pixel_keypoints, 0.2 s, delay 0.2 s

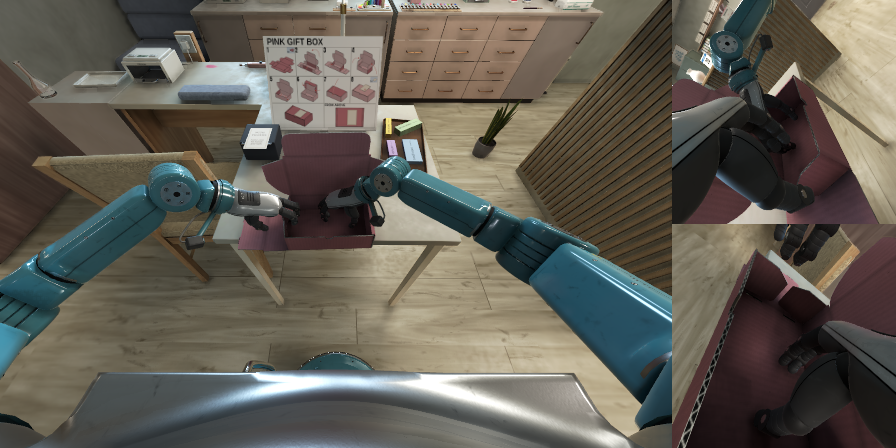R 10 -9 642, 0 56 83, -94 -29 19, 61, tips 16 11 124, 21 87 125, 4 87 125. L -138 -2 540, 13 38 92, -96 26 3, 57, tips 15 -11 125, 21 -83 125, 4 -83 126. Base. Head 0 56. Camera 1323, 0 -56 -83

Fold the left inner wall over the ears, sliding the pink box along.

R504459521519506515489493519t500497501i500501500m500500500 L379491469399516493431503473t500501500i500499500m500500500 B500500500 E500500
